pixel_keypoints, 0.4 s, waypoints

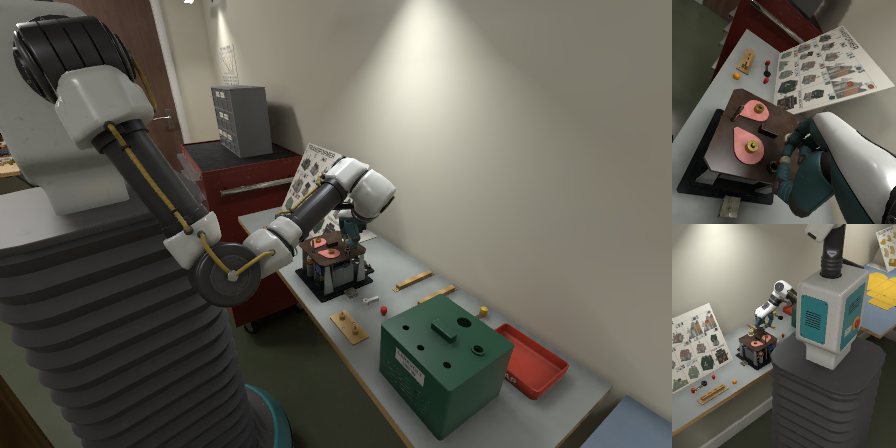R 32 55 808, 0 85 53, -27 -51 82, 0, tips 17 36 105, 19 56 108, 6 45 62, -10 42 56, -22 42 51. Base. Camera 1333, -3 -90 -44

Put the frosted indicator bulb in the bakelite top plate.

R513475505t502512494i502486492m500500500r500500500l500500500
